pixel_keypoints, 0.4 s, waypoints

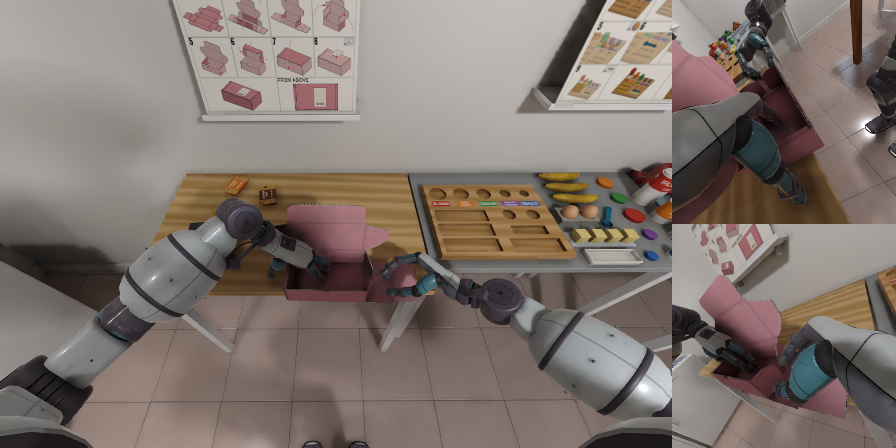R 144 153 722, -89 37 28, -15 -80 59, 30, tips 21 33 153, 30 84 155, 5 83 154. L -110 144 768, -5 61 79, -100 -4 -3, 119, tips 21 14 152, 30 -129 154, 6 -129 153. Base. Head 0 52. Camera 719, 0 -62 -79

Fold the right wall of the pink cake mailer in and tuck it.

R592554539551585534547565527t500500500i500499500m500500500 L459543510436575506485579510t499499501i500499500m500499501 B500500500 E499500
